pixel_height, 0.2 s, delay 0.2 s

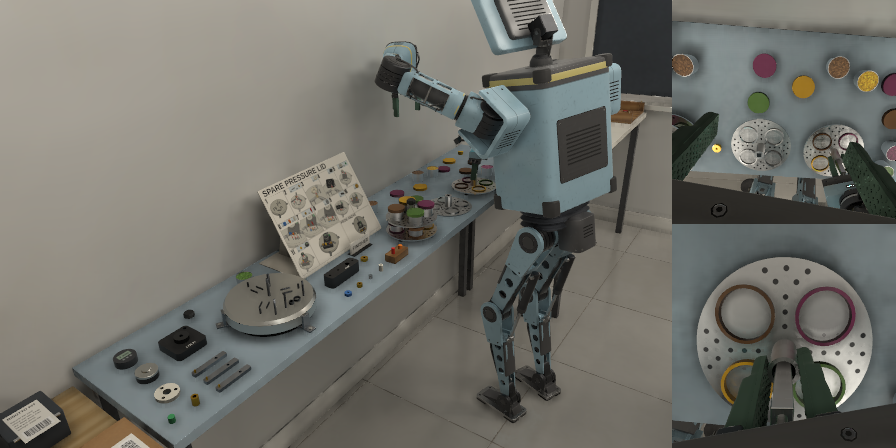R 497 840 2135, -8 100 4, 35 -1 94, 24. L 235 558 2145, 0 100 0, 75 0 66, 110. Base. Camera 895, -3 43 90, 100 7 0

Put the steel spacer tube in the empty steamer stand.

R473175054500500500518 L406109337 B500500500
